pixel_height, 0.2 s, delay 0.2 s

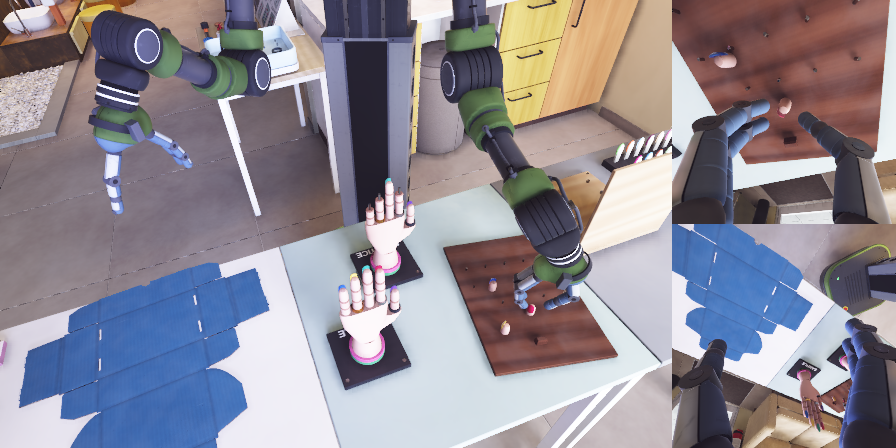R -377 439 576, 0 100 1, 57 0 82, 126, tips 0 -75 146, 12 74 147, -12 74 147. L 337 734 472, -12 99 3, 96 12 -25, 31, tips 0 25 145, 12 -24 146, -12 -24 147. Base. Camera 792, -7 71 70, 100 10 0

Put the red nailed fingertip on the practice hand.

R151180353 L537297066500435499503t500502500i500499500m500499500 B500500500
